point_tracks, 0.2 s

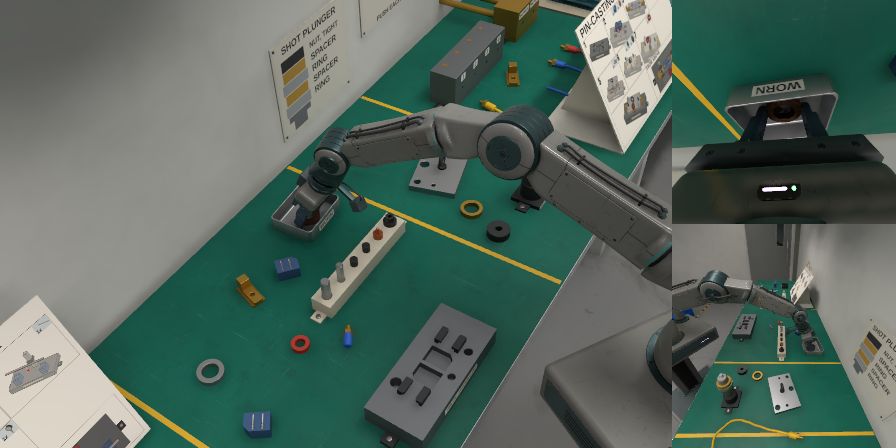R -58 -24 1562, -27 49 83, -56 62 -55, 49. Base. Camera 1117, -8 -69 -72
0: (321.8, 180.5, 1.462)
1: (316.7, 201.5, 1.581)
2: (297.5, 221.6, 1.543)
base: (0.000, 0.000, 0.000)

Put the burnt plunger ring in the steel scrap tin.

0: (322.3, 180.8, 1.463)
1: (315.8, 203.1, 1.579)
2: (299.4, 220.3, 1.547)
